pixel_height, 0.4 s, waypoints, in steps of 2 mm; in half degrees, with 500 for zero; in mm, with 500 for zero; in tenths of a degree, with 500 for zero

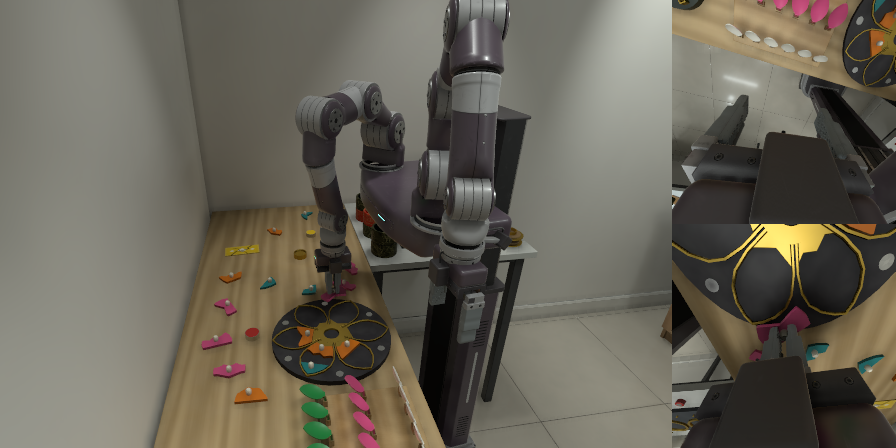R -9 705 998, 0 100 1, -98 0 -22, 12. L 202 477 592, 0 100 0, -25 0 97, 94. Base. Camera 1574, 0 45 89, 100 0 0

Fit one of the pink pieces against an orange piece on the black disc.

R349325433499486500496 L450314548500500500500 B500500500
